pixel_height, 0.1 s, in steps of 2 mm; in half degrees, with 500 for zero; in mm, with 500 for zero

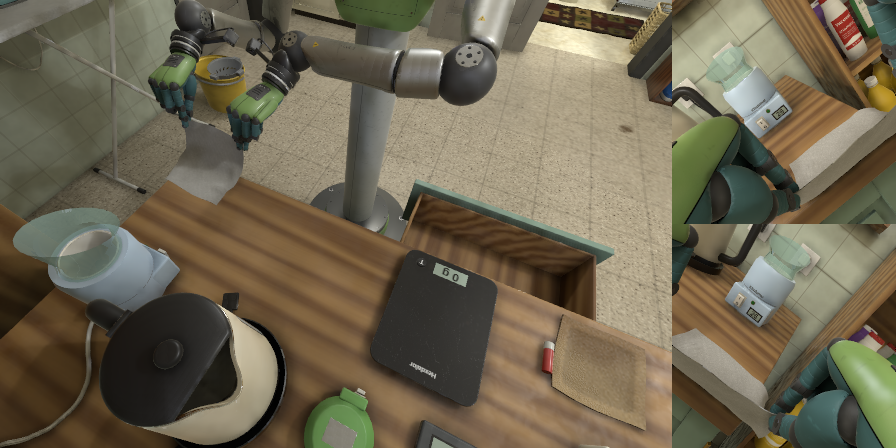R -329 457 576, -5 91 -41, -24 -41 -88, 0, tips 13 41 125, 17 51 126, 7 45 63, -11 43 56, -22 42 51. L -194 463 510, -27 92 -29, 55 40 73, 0, tips 13 -39 126, 17 -48 125, 7 -45 63, -10 -43 56, -22 -41 51. Camera 1388, 2 83 55, 100 -2 0

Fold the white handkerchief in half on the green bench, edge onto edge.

R191120460500500500500t503513496i503488496m500500500r500500500l500500500 L245143457500500500500t504483495i503511495r500500500l500500500
